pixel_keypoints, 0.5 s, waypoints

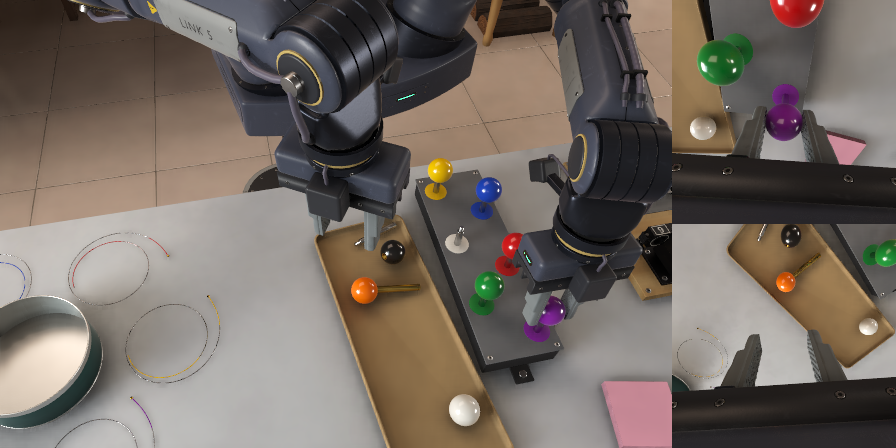R 11 5 574, 5 57 82, 92 29 -26, 45. L 248 100 647, 0 69 72, 98 -14 14, 34. Camera 664, 0 -60 -80

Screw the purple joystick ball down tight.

R505388500 L743524500733613509689643491
